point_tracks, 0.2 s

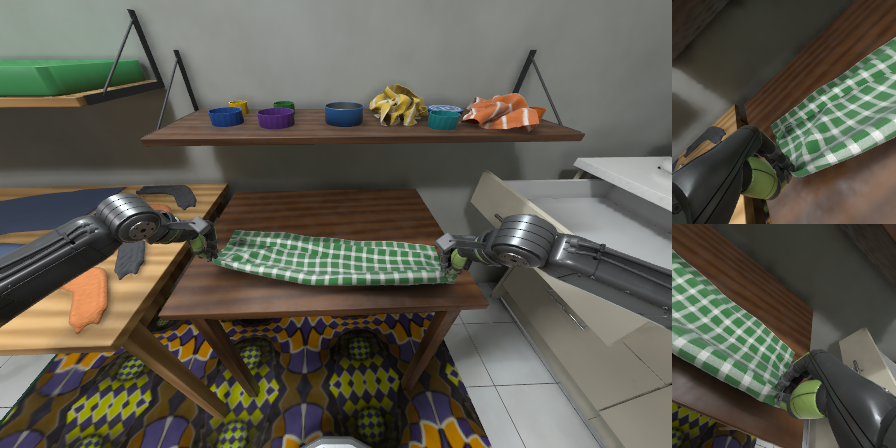R 271 116 541, 0 79 61, 5 -61 79, 0, tips 16 43 125, 22 56 125, 5 58 125, -13 52 122, -27 54 109. L -321 81 576, 0 79 61, -7 61 -79, 0, tips 12 -44 122, 21 -51 126, 4 -52 125, -12 -47 122, -27 -49 109. Base. Head 0 38. Camera 1244, 0 -79 -62
0: (465.2, 232.9, 0.468)
1: (448.8, 274.2, 0.533)
2: (445.9, 267.8, 0.549)
3: (0.016, 0.043, 0.125)
4: (0.022, 0.056, 0.125)
5: (0.005, 0.058, 0.125)
6: (-0.013, 0.052, 0.122)
7: (-0.027, 0.054, 0.109)
10: (191.6, 216.8, 0.503)
11: (208.0, 257.5, 0.568)
12: (211.9, 251.9, 0.584)
13: (0.012, -0.044, 0.122)
14: (0.021, -0.051, 0.126)
15: (0.004, -0.052, 0.125)
16: (-0.012, -0.047, 0.122)
17: (-0.027, -0.049, 0.109)
base: (0.000, 0.000, 0.000)
head: (0.002, 0.664)

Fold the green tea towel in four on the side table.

0: (465.3, 230.7, 0.467)
1: (448.9, 272.4, 0.532)
2: (446.0, 266.0, 0.548)
3: (0.019, 0.075, 0.107)
4: (0.020, 0.041, 0.118)
5: (0.005, 0.048, 0.121)
10: (191.3, 216.0, 0.501)
11: (207.8, 256.9, 0.566)
12: (211.7, 251.2, 0.582)
13: (0.019, -0.070, 0.108)
14: (0.019, -0.033, 0.118)
15: (0.005, -0.044, 0.121)
16: (-0.012, -0.048, 0.122)
17: (-0.027, -0.050, 0.109)
head: (0.002, 0.662)
